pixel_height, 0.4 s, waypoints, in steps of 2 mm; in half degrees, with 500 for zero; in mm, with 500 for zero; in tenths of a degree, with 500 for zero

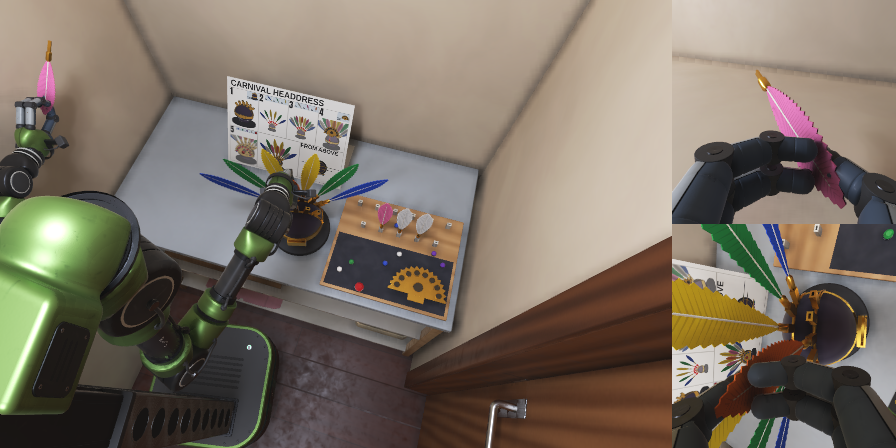R -115 932 521, 12 89 44, 1 44 -90, 0, tips 0 -24 146, 12 -14 123, -12 -15 120. L -716 748 688, 5 -38 92, 3 93 38, 0, tips 0 22 146, 12 13 123, -12 14 121. Base. Camera 2022, 0 91 42, 100 0 0

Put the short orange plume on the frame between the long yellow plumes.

R290185561500500500508t500491500i500516510m500515510 L038094637500500500501t500487496i500502499m500503499 B500500500
